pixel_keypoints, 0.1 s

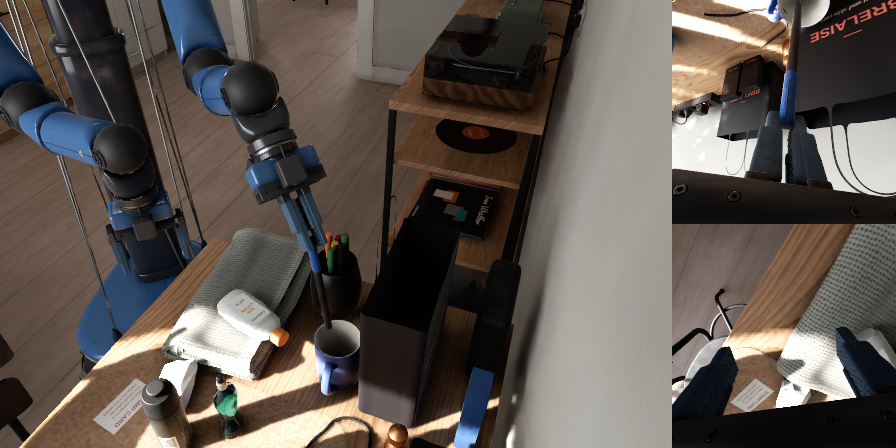R -321 59 907, 1 77 63, 93 -25 28, 94. L -33 22 704, 38 92 4, 88 -38 30, 10. Camera 762, -1 -77 -63

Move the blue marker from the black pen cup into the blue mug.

R303468500 L443420516482533514470542518
